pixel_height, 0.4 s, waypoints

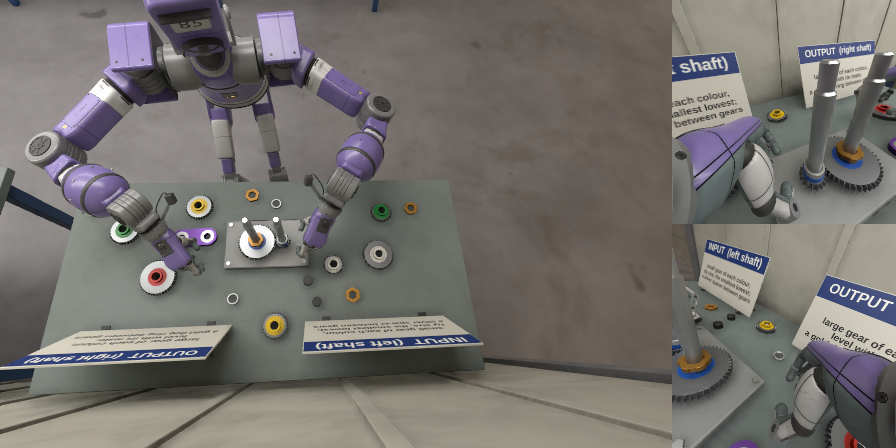R -323 878 223, 30 95 12, 38 0 -93, 21, tips 16 22 107, 17 72 108, 6 44 72, -10 40 64. L -56 873 278, -49 87 4, 9 0 100, 27, tips 16 -18 106, 16 -76 107, 6 -44 74, -10 -40 66. Base. Camera 944, 6 93 35, 100 -6 0

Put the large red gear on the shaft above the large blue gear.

R141275060489508529507t500495500i499505500m500500503r500500503 L297238071500500500501t500500500i500501500m500500500r500500500 B500500500
